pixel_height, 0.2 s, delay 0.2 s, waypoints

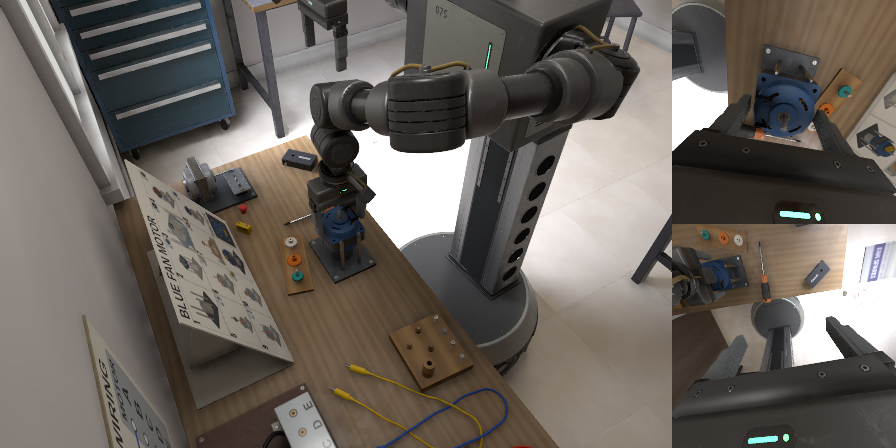R -47 519 949, 0 100 0, -53 0 85, 110. L -30 783 730, 0 100 0, -89 0 -46, 87. Base. Camera 895, -4 74 68, 100 5 0

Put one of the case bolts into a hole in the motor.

R324051375 L339213132500499500460 B500500501
